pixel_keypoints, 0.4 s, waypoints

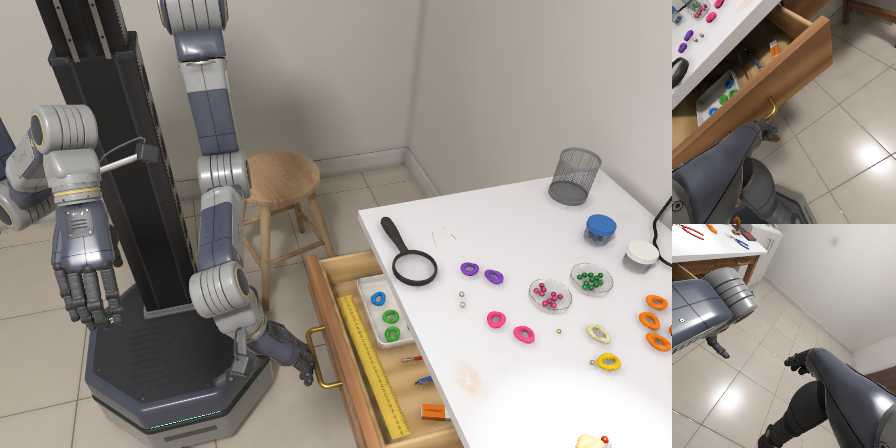R -327 95 750, 0 75 66, 26 64 -72, 96, tips 15 -12 123, 21 106 124, 4 106 125, -13 107 122, -28 104 102. L -122 271 862, -32 77 56, -91 -9 -40, 96, tips 15 30 112, 21 -123 112, 6 -119 116, -13 -124 110, -29 -120 90. Camera 806, 0 -75 -66

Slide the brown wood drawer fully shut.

R254504500282554500277639499 L479659536446731558510710534t499500500i500499500m496487493r500500500l500499499
